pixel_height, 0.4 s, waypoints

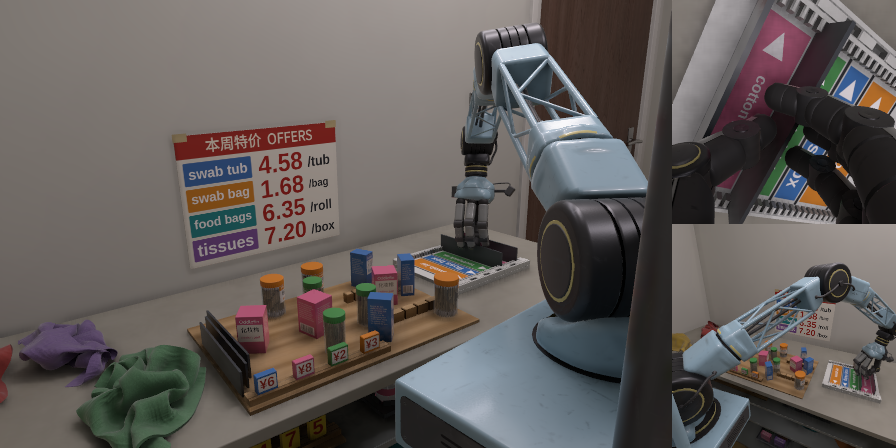R 360 434 1283, -8 94 -32, -46 -32 -83, 22, tips 0 -18 176, 30 -6 173, 0 26 178, -30 13 179. Camera 499, -1 28 96, 100 4 0

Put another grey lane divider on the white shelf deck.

R473233086500500500501t500500500i500501500m500500500r500500500
